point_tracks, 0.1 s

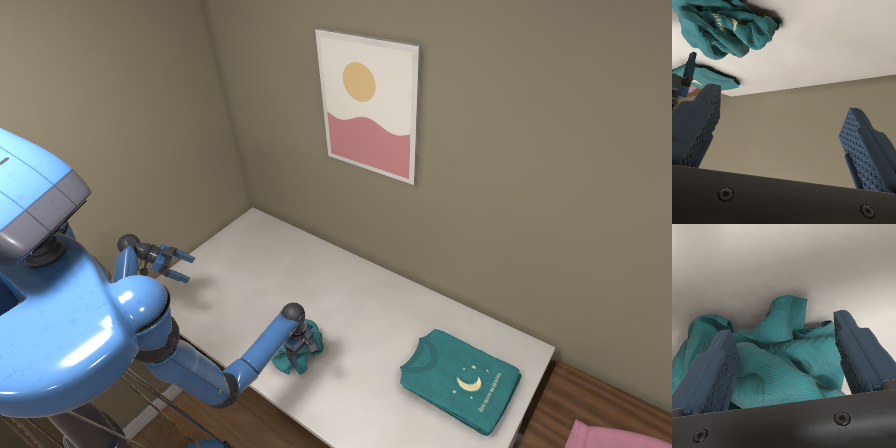R -120 462 1627, 8 77 64, -63 53 -56, 75. L -549 168 1714, 81 43 41, -5 -63 77, 94. Base. Camera 2286, -8 -77 -64
0: (296.7, 332.9, 1.550)
1: (310.1, 344.6, 1.653)
2: (291.9, 363.2, 1.600)
10: (156.2, 255.2, 1.665)
11: (190.2, 257.5, 1.758)
12: (184.3, 279.2, 1.670)
base: (0.000, 0.000, 0.000)

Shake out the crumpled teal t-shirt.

0: (296.0, 332.6, 1.554)
1: (308.9, 344.3, 1.658)
2: (291.4, 363.2, 1.603)
10: (154.7, 254.7, 1.667)
11: (189.1, 256.9, 1.758)
12: (182.6, 278.8, 1.670)
